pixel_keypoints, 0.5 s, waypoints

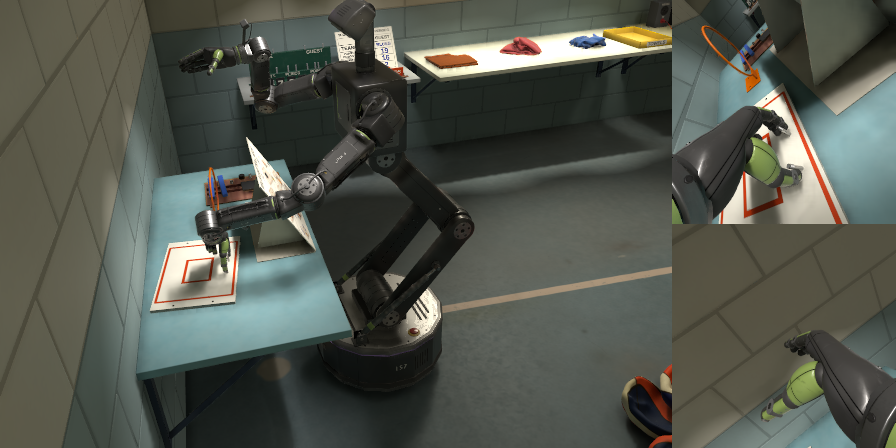R -447 -499 1819, -53 66 -54, -85 -37 38, 96, tips 15 -12 123, 21 106 124, 4 106 125, -13 107 122, -28 104 102. L -346 114 1782, 6 86 51, 14 50 -86, 65, tips 15 -7 124, 24 -88 126, 6 -86 125, -10 -40 66, -21 -39 59. Base. Camera 1724, -6 -86 -51

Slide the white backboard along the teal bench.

R384238500 L383504500389560508389546493t500482499i500514499m500512499r500500496l501499496 B500500500
